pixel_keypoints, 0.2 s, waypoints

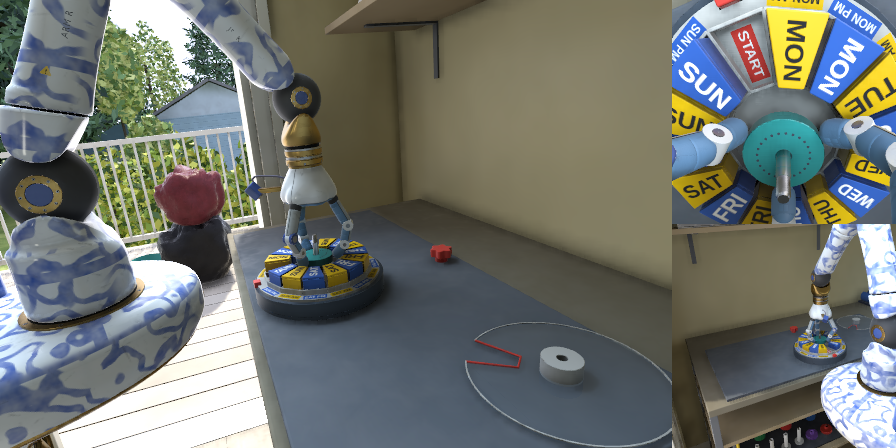R -35 47 675, 10 95 29, 52 -30 80, 55, tips 0 -36 146, 30 18 146, -31 18 146. Base. Camera 318, -10 -95 -29

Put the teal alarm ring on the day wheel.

R471433498465549495492525501t500500500i501500500m499500500 B500500500
